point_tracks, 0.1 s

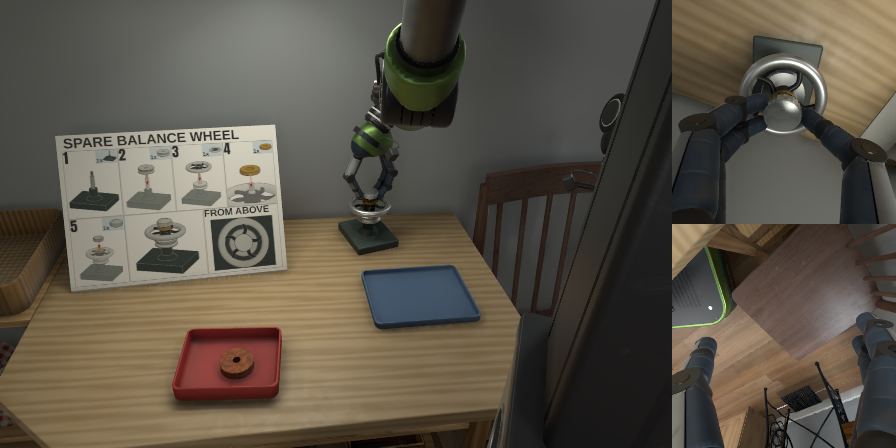R 484 40 934, -2 85 53, 37 -48 79, 126, tips 0 -75 146, 12 74 147, -12 74 147. L 73 -74 1092, -1 85 53, -91 21 -36, 30, tips 0 24 146, 12 -24 147, -12 -22 147. Base. Camera 640, 2 -85 -53
0: (613.9, 187.4, 0.871)
1: (595.6, 266.0, 0.876)
2: (592.5, 225.3, 0.992)
3: (0.000, -0.075, 0.146)
4: (0.012, 0.074, 0.147)
5: (-0.012, 0.074, 0.147)
10: (371.2, 137.7, 1.028)
11: (358.2, 191.3, 1.083)
12: (378.2, 187.1, 1.101)
13: (0.000, 0.024, 0.146)
14: (0.012, -0.024, 0.147)
15: (-0.012, -0.022, 0.147)
base: (0.000, 0.000, 0.000)

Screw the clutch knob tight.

0: (614.0, 187.4, 0.870)
1: (595.7, 266.1, 0.876)
2: (592.6, 225.3, 0.991)
10: (370.9, 137.5, 1.028)
11: (360.3, 188.5, 1.093)
12: (376.1, 189.6, 1.090)
13: (0.000, 0.015, 0.142)
14: (0.012, -0.016, 0.144)
15: (-0.012, -0.017, 0.144)
